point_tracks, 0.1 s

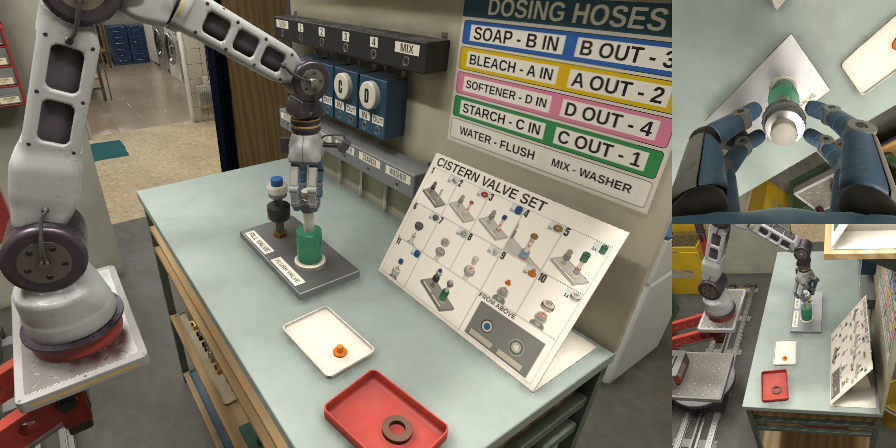R -61 -56 981, 0 87 49, -10 48 -87, 48, tips 18 -32 147, 18 32 147, -18 32 146, -18 -31 147. Camera 621, 0 -87 -49
0: (305.3, 143.9, 0.923)
1: (309.3, 190.7, 1.010)
2: (304.4, 204.2, 0.951)
3: (0.018, -0.032, 0.147)
4: (0.018, 0.032, 0.147)
5: (-0.018, 0.032, 0.146)
6: (-0.018, -0.031, 0.147)

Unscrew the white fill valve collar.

0: (305.0, 132.0, 0.910)
1: (309.6, 180.2, 0.999)
2: (303.3, 193.6, 0.938)
3: (0.019, -0.033, 0.147)
4: (0.018, 0.033, 0.147)
5: (-0.018, 0.033, 0.146)
6: (-0.018, -0.033, 0.147)
